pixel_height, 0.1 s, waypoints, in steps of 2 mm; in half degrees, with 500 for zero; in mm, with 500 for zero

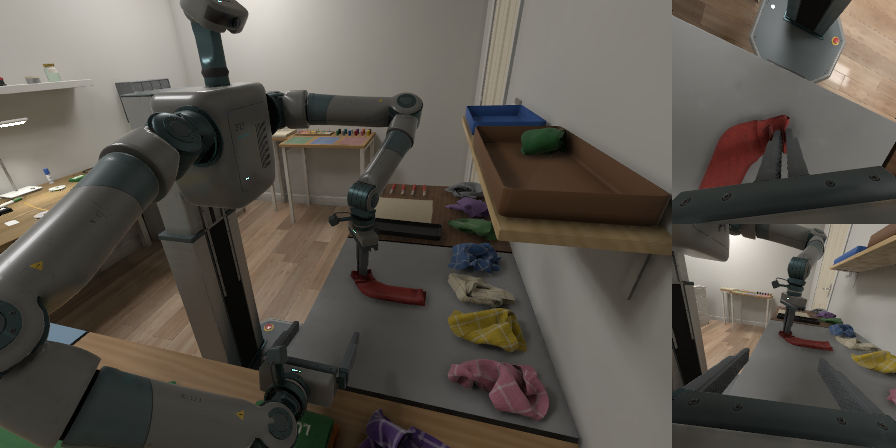R -53 523 500, 27 24 93, 96 1 -28, 125. L 50 596 824, -2 100 8, -28 -8 96, 9. Camera 1377, -2 46 89, 100 5 0

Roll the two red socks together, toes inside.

R323333427 L361270389499500500497
